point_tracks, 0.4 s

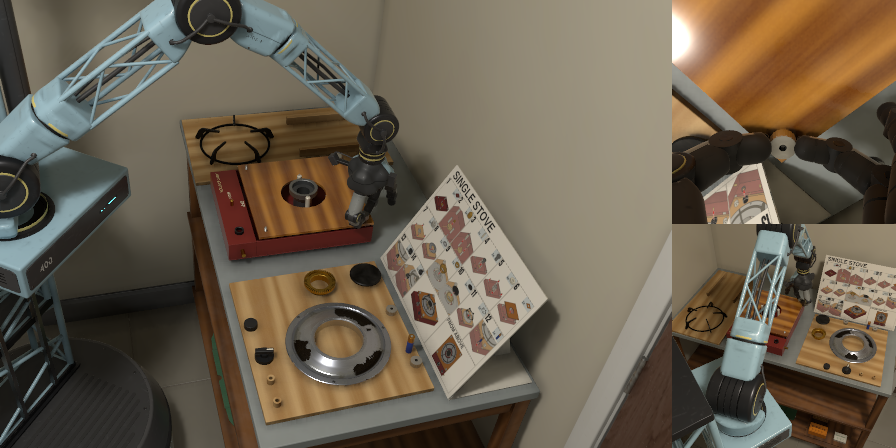R 67 -20 1811, -7 74 67, 47 -57 67, 19, tips 0 -23 157, 30 95 176, 0 19 160, -30 95 176. Base. Camera 1247, 8 -75 -65
0: (368.0, 175.9, 1.731)
1: (359.4, 219.4, 1.798)
2: (366.6, 210.4, 1.824)
3: (0.000, -0.023, 0.157)
4: (0.030, 0.095, 0.176)
5: (0.000, 0.019, 0.160)
6: (-0.030, 0.095, 0.176)
base: (0.000, 0.000, 0.000)

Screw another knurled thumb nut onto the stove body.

0: (368.0, 176.1, 1.731)
1: (358.1, 221.2, 1.794)
2: (367.8, 209.0, 1.829)
3: (0.000, -0.030, 0.157)
4: (0.030, 0.094, 0.176)
5: (0.000, 0.026, 0.160)
